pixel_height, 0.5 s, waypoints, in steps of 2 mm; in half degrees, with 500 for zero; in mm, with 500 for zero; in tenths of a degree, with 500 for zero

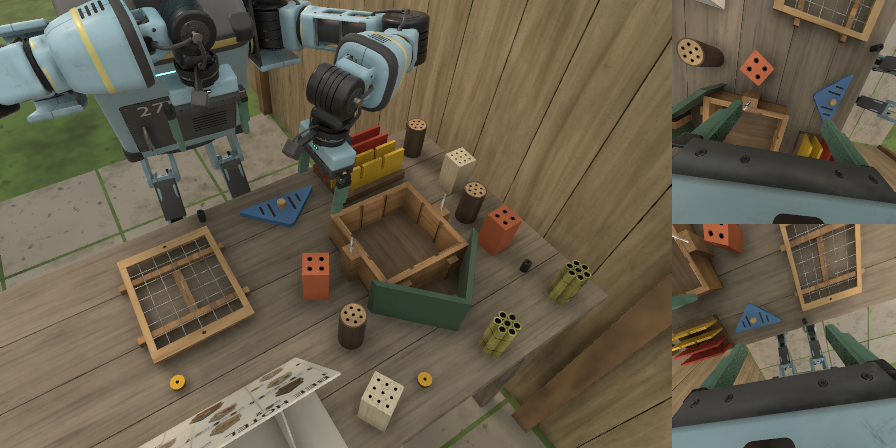R -214 534 647, 0 100 0, -90 0 -44, 110. L -17 606 588, -12 99 -3, -55 -5 84, 110. Base. Camera 1651, 2 77 63, 100 -2 0

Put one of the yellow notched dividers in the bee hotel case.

R213134558 L326190521502506485500
